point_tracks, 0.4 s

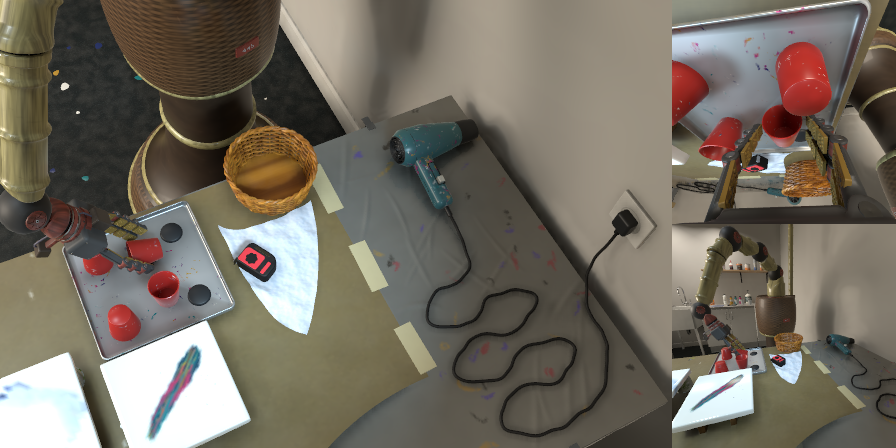R -378 49 1478, 44 26 86, -39 -81 45, 70. Base. Camera 1370, 5 -49 -87
0: (92.9, 232.5, 1.375)
1: (143.9, 268.2, 1.458)
2: (131.0, 229.3, 1.499)
base: (0.000, 0.000, 0.000)

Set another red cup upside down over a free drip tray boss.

0: (119.9, 217.2, 1.368)
1: (146.7, 265.6, 1.455)
2: (133.6, 226.6, 1.495)
